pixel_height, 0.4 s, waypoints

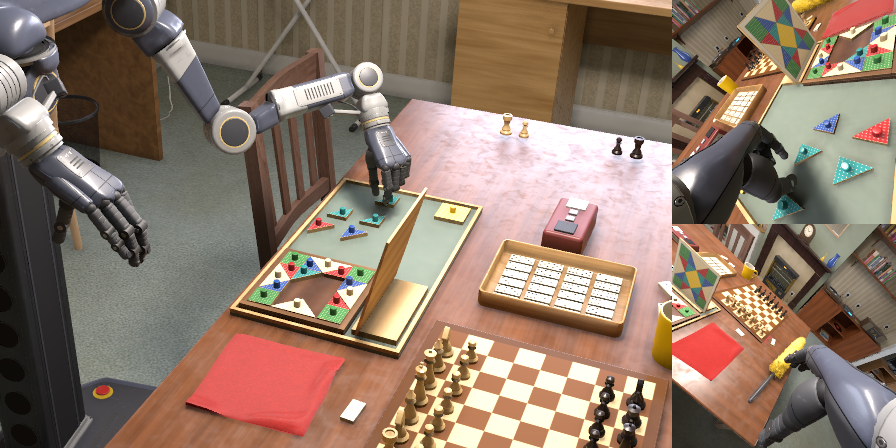R -294 662 1070, 0 100 0, 97 0 -25, 96, tips 15 -12 123, 21 106 124, 4 106 125, -13 107 122, -28 104 102. L 112 963 1761, -1 100 -1, -47 1 88, 13, tips 15 -27 124, 15 -67 126, 7 -43 74, -10 -40 66, -22 -39 60. Base. Camera 1024, 1 51 86, 100 -2 0

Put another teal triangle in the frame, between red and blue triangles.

R099241362500500500500 L390186052501497499499t500500500i500500500m500500500r500500500l500500500 B500500500
